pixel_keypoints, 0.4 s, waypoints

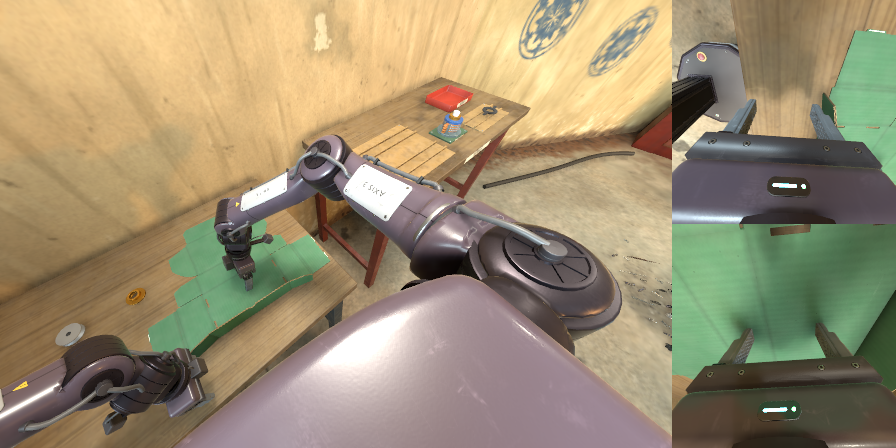R -306 169 734, -20 71 67, 61 63 -48, 89. L -322 373 538, -4 56 83, -60 -68 43, 78. Base. Head -38 53. Camera 703, 0 -61 -80

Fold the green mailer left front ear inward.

R405546516401560516415599511 L335695603 B500500500
